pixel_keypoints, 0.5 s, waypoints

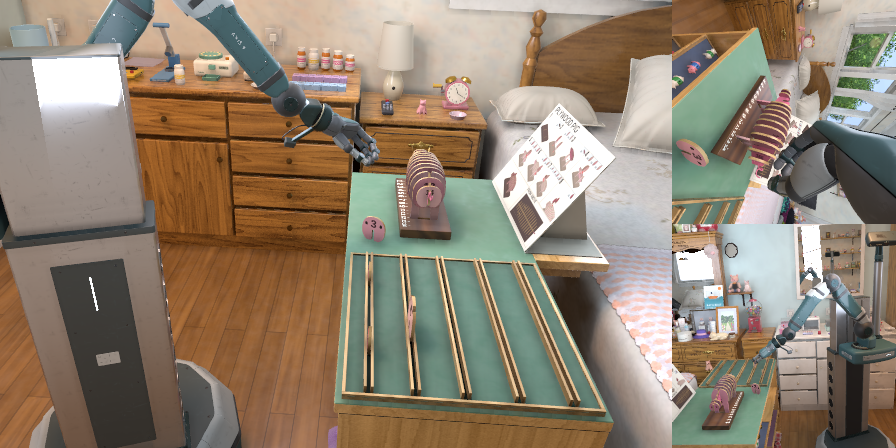R 77 -154 1294, 63 77 -4, 53 -40 75, 10, tips 15 34 125, 21 59 125, 4 59 125. Base. Camera 706, 3 -87 -49

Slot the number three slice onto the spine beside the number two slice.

R500377520526438516534429524t500493500i500507500m500507500 B500500500
